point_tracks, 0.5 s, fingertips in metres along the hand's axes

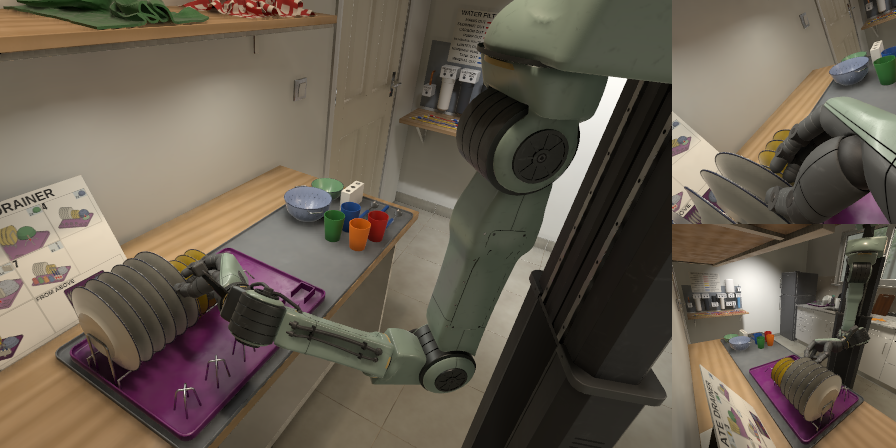R -294 114 815, -88 22 42, 27 -50 82, 15, tips 20 38 148, 30 73 150, 9 72 150, -13 48 76. Base. Camera 726, 9 -85 -52
0: (232.6, 270.6, 0.765)
1: (180.3, 286.7, 0.801)
2: (190.5, 275.7, 0.830)
3 thumb: (0.020, 0.038, 0.148)
4 index: (0.030, 0.073, 0.150)
5 middle: (0.009, 0.072, 0.150)
6 ring: (-0.013, 0.048, 0.076)
base: (0.000, 0.000, 0.000)

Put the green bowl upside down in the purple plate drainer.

0: (240.8, 267.6, 0.750)
1: (187.2, 284.2, 0.786)
2: (197.2, 273.2, 0.815)
3 thumb: (0.019, 0.039, 0.149)
4 index: (0.031, 0.073, 0.150)
5 middle: (0.008, 0.072, 0.150)
6 ring: (-0.013, 0.048, 0.080)
